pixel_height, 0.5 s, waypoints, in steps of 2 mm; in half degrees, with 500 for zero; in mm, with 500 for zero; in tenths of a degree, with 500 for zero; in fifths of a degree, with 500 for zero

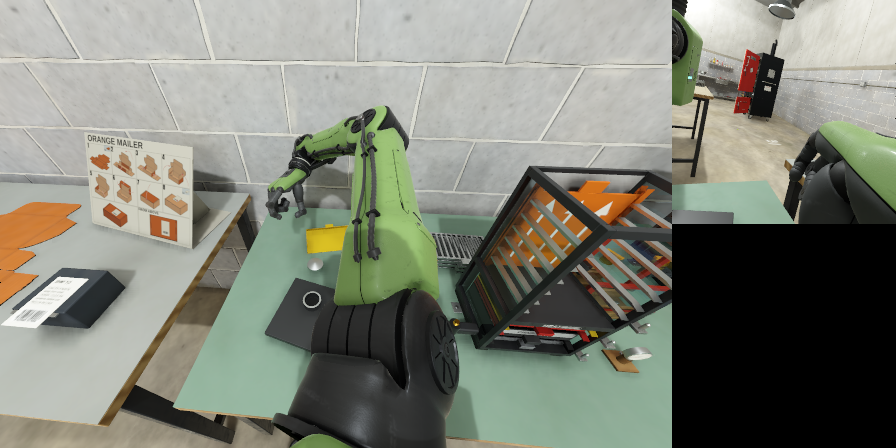R -122 376 442, 3 82 -58, -62 -43 -65, 29, tips 16 17 107, 16 77 108, 6 44 74, -10 40 66. Base. Head -69 41. Camera 1297, 0 66 75, 100 0 0

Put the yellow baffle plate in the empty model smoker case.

R306222408534552488501t499500500i500500500m499499500r500500500 B500500500
